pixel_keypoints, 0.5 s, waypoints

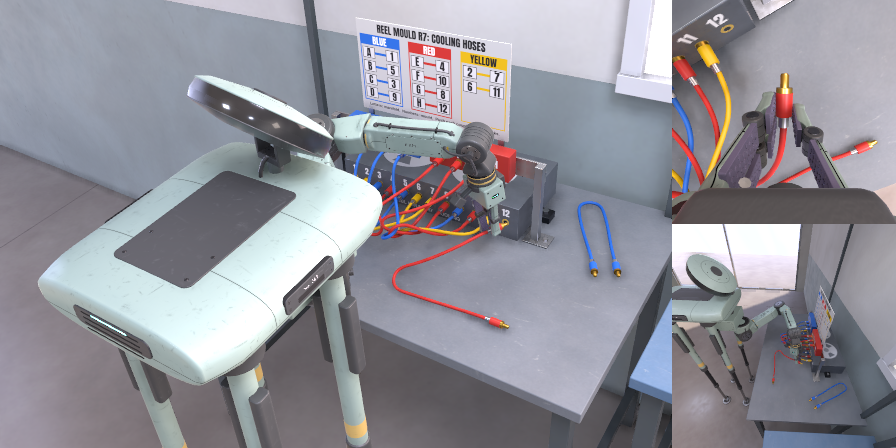R 364 4 1728, 28 71 64, 45 50 -74, 16. Base. Camera 1210, -11 -79 -60

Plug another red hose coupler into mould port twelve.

R646461536646510534653515544 B500500500
